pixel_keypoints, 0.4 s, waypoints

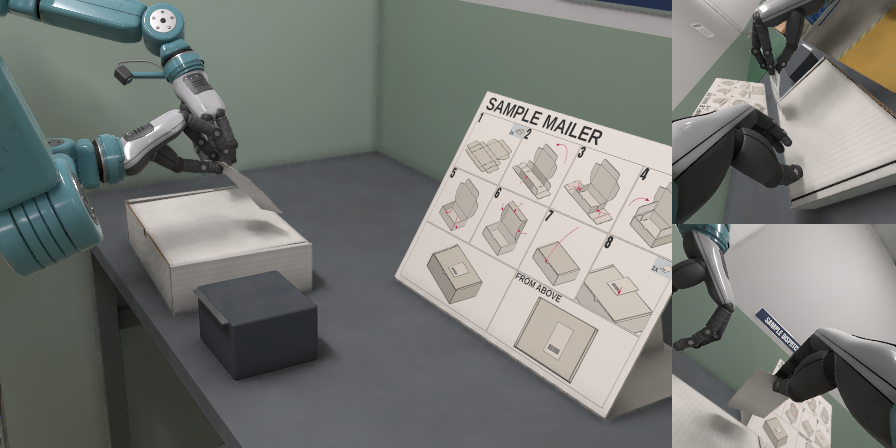R -165 -87 1213, 76 40 52, 51 -86 -8, 0, tips 12 40 124, 17 49 125, 5 53 125. L -195 -101 1379, 14 91 39, -62 -23 75, 31, tips 15 -24 125, 21 -70 126, 4 -70 126. Base. Camera 533, 0 -93 -36

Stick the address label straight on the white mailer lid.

R294343544363409542369392542t506518493i502488495m499494498 L362293500368399501386408499t500500500i500500500m500500500 B500500500
